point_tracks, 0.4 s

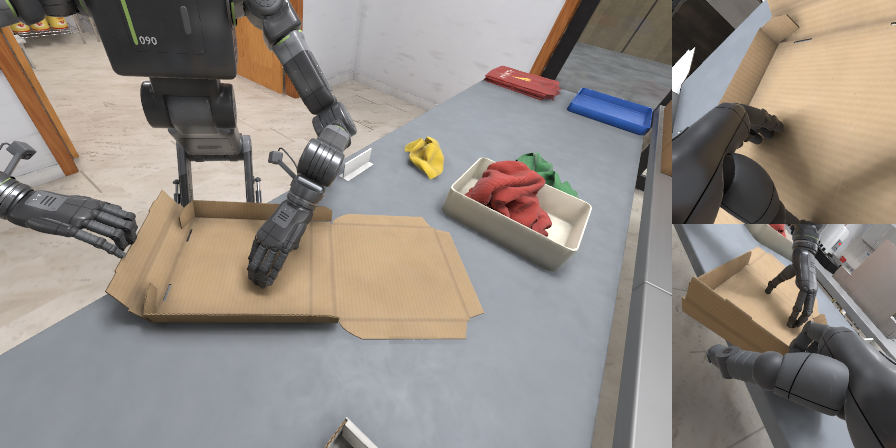R -409 38 568, 20 70 69, 98 -17 -10, 31, tips 91 36 95, 23 80 105, 4 83 110, -13 78 106, -33 99 104. L -125 73 642, -10 74 67, 62 -48 62, 96, tips 15 9 122, 21 -106 124, 4 -106 125, -13 -107 122, -28 -103 103. Base. Camera 526, 11 -71 -69
0: (58.8, 193.4, 0.485)
1: (99.2, 245.9, 0.570)
2: (124.4, 241.3, 0.565)
3: (0.091, 0.036, 0.095)
4: (0.023, 0.080, 0.105)
5: (0.004, 0.083, 0.110)
6: (-0.013, 0.078, 0.106)
7: (-0.033, 0.099, 0.104)
10: (273.1, 214.9, 0.562)
11: (294.3, 243.8, 0.679)
12: (252.8, 274.8, 0.606)
13: (0.015, 0.009, 0.122)
14: (0.021, -0.106, 0.124)
15: (0.004, -0.106, 0.125)
16: (-0.013, -0.107, 0.122)
17: (-0.028, -0.103, 0.103)
base: (0.000, 0.000, 0.000)

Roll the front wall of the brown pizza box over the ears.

0: (82.9, 186.9, 0.477)
1: (107.6, 240.1, 0.561)
2: (137.0, 238.5, 0.562)
3: (0.089, 0.035, 0.097)
4: (0.023, 0.081, 0.105)
5: (0.004, 0.084, 0.111)
6: (-0.013, 0.079, 0.106)
7: (-0.033, 0.102, 0.103)
10: (273.1, 221.6, 0.576)
11: (294.0, 247.4, 0.694)
12: (253.7, 278.7, 0.624)
13: (0.019, 0.008, 0.123)
15: (0.003, -0.108, 0.126)
16: (-0.013, -0.106, 0.122)
17: (-0.029, -0.105, 0.102)
